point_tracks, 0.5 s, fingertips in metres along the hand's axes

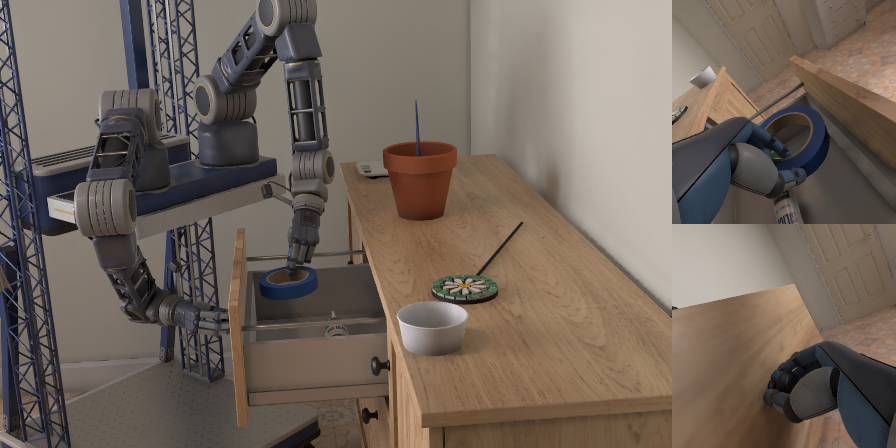R -207 183 1873, 99 7 9, 7 20 -98, 8, tips 13 28 103, 18 49 103, 3 49 104, -10 47 102. L -88 88 1854, -25 94 21, -16 -25 95, 5, tips 13 -26 104, 14 -48 105, 6 -38 52, -9 -36 47. Camera 1369, -4 -96 -29
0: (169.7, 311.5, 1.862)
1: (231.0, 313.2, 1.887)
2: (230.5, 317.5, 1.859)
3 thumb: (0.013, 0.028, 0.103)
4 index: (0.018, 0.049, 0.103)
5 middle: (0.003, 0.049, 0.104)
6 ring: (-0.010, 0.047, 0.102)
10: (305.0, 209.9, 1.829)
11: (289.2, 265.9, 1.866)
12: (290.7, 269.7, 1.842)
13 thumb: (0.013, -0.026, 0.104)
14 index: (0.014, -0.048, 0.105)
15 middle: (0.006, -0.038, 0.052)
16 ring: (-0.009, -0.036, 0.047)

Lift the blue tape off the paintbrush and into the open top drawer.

0: (166.1, 313.3, 1.860)
1: (227.5, 316.0, 1.880)
2: (227.0, 319.0, 1.860)
3 thumb: (0.018, 0.063, 0.083)
4 index: (0.017, 0.031, 0.095)
5 middle: (0.004, 0.039, 0.099)
10: (307.7, 264.8, 1.862)
11: (292.3, 319.3, 1.897)
12: (293.6, 322.8, 1.878)
13 thumb: (0.015, -0.049, 0.095)
14 index: (0.019, -0.022, 0.092)
